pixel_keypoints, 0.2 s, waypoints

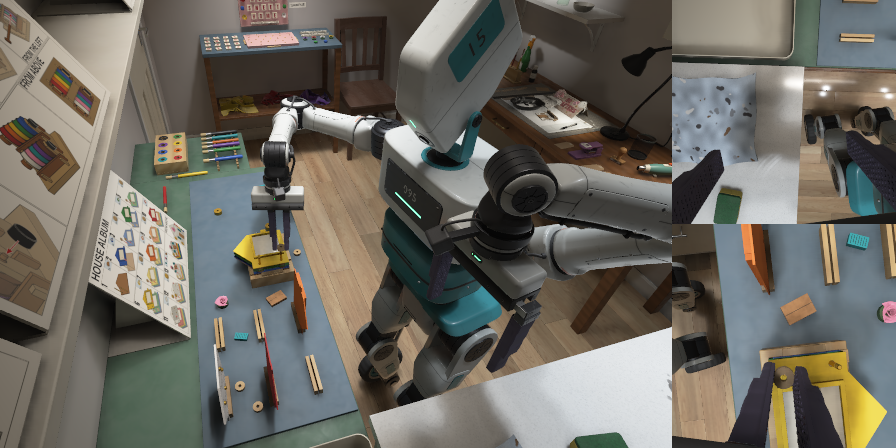R -149 56 1119, -2 86 51, -100 0 -4, 20. L 190 149 614, -3 76 65, -45 -59 67, 128. Base. Camera 912, 3 -76 -65

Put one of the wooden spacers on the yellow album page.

R441473501448531501440531502 B500500500
